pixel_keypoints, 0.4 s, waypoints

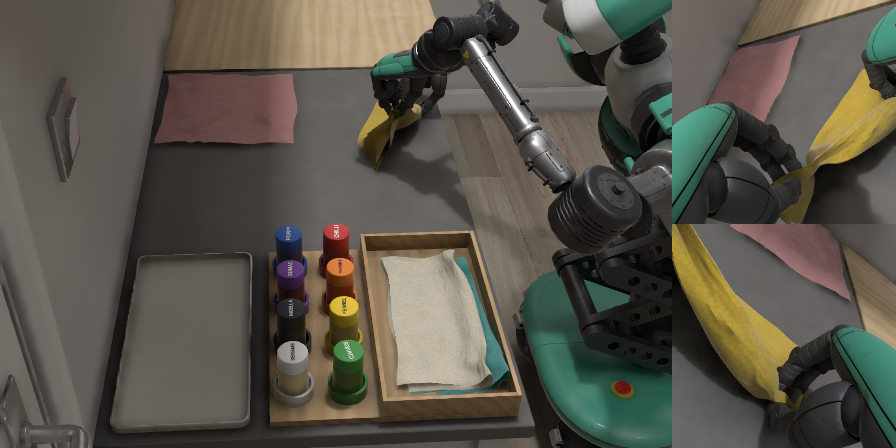R 157 -215 1625, -10 76 64, -97 -22 12, 0, tips 16 43 121, 24 58 125, 6 57 124, -10 43 56, -22 42 50. L 105 -195 1452, -6 75 66, 72 49 -49, 0, tips 16 -42 123, 24 -57 125, 6 -56 124, -10 -43 56, -22 -42 51. Base. Camera 863, 1 -78 -63

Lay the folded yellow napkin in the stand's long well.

R591231496585318496575315496t500509497i499494498m500495498r500500500l501499501 L569224495565323496556315495t500489496i499507498m499505497r500500500l500500500 B500500500
